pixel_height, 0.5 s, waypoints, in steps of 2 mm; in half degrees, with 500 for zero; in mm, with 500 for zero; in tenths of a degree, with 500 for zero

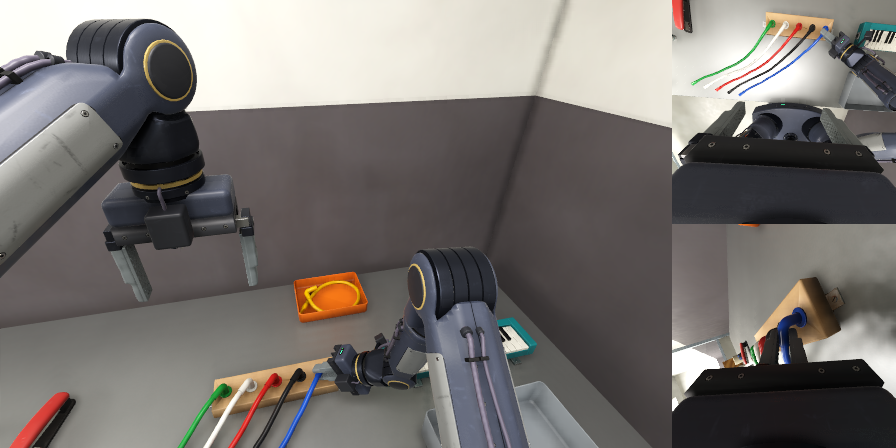R -37 714 468, -75 58 32, 54 81 -22, 14. L -160 252 281, 0 100 0, 98 0 22, 110. Base. Camera 1628, 0 53 85, 100 0 0

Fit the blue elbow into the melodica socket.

R322364470501462501486 L198280688500500500500 B500500500
